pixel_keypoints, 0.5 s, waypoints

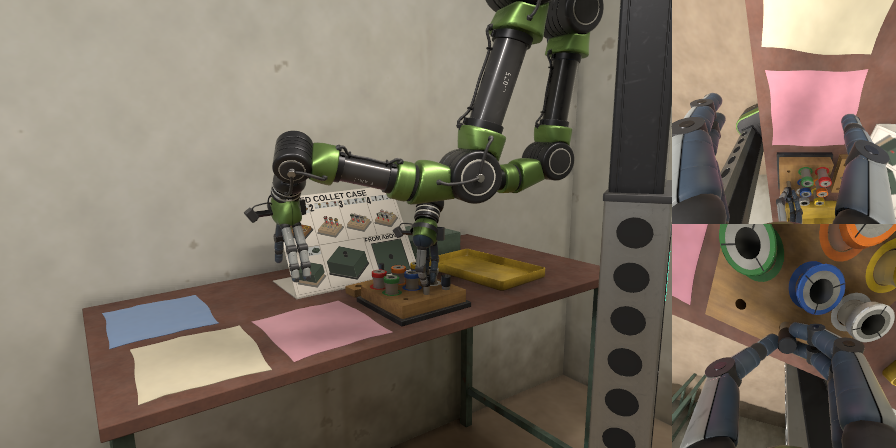R 224 136 1223, 5 98 20, 44 -20 87, 10, tips 0 -13 144, 12 14 146, -12 14 146. L -97 84 1017, 4 98 20, -40 -16 90, 126, tips 0 75 145, 12 -74 147, -12 -74 147. Base. Camera 474, -4 -98 -20

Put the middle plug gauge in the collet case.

R588518502588590505589585498t500509497i500492497m500491497 L449474500 B500500500
